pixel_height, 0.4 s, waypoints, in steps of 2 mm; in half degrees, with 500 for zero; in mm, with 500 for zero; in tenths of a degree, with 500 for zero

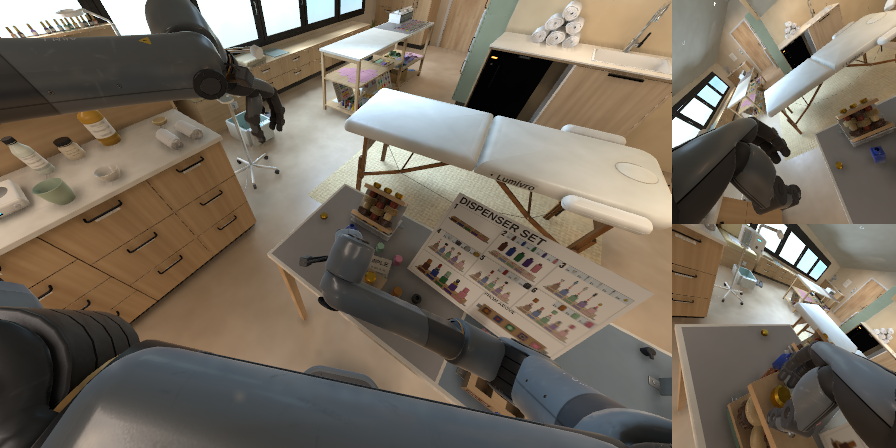R 19 550 305, 0 100 0, 9 0 100, 40, tips 17 18 124, 26 75 124, 6 75 125, -13 40 64. L -157 283 491, 0 100 0, -41 0 -91, 41, tips 17 -18 123, 26 -75 124, 6 -75 124, -13 -40 67. Base. Camera 1575, 0 79 61, 100 0 0

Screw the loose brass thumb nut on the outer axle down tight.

R342256513500403500501t500500500i500500500r500500502 L268129646500500500499t500500500i500500500m500499499r500500499 B500500500
